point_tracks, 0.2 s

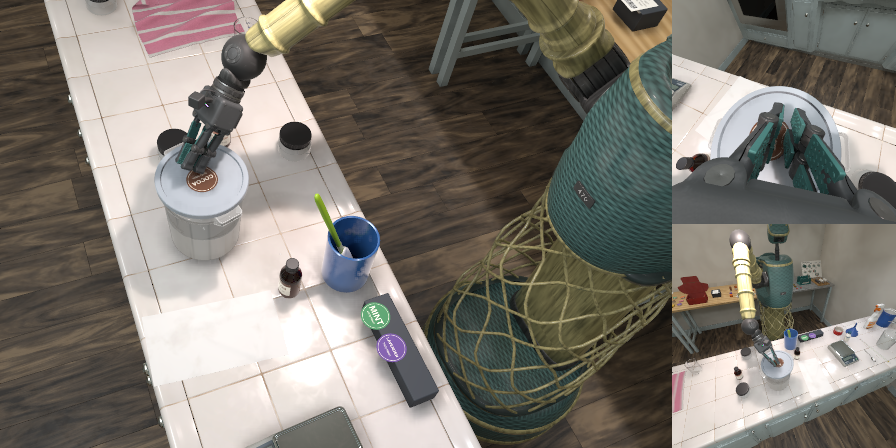R -288 -128 1379, -48 83 26, -57 -53 63, 13. Camera 1359, 12 -55 -83
0: (217.8, 107.0, 1.347)
1: (195.2, 163.3, 1.368)
2: (188.0, 155.7, 1.389)

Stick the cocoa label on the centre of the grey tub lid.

0: (216.9, 101.2, 1.328)
1: (194.1, 157.6, 1.355)
2: (187.7, 150.6, 1.372)
